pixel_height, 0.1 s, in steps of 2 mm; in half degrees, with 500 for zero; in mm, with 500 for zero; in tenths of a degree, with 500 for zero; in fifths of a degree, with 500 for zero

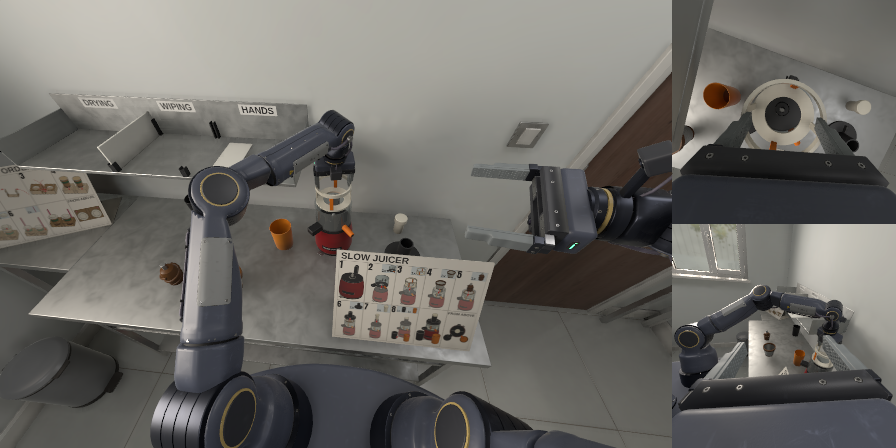R 213 250 270, -92 16 36, 33 -19 92, 110. L -9 503 620, -4 96 27, 99 0 14, 91. Base. Head 6 48. Camera 1597, 0 75 66, 100 0 0

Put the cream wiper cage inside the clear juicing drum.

R477198674500500500500 L332183545500500500508 B500500500
